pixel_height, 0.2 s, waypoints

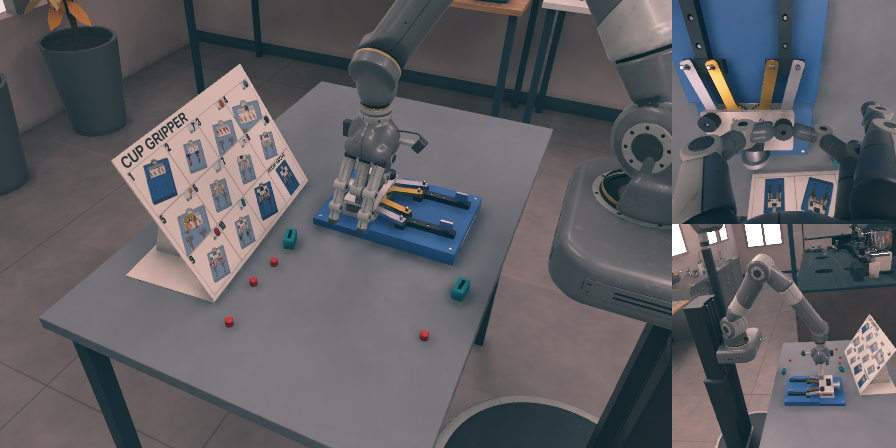R 75 672 963, 0 100 0, -48 1 -88, 20, tips 0 -24 158, 30 106 171, 0 20 160, -30 106 171. Base. Camera 750, 0 61 79, 100 0 0

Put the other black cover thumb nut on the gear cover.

R371195074500500500485t500502500i500500500m500496498r500500500 B500500500
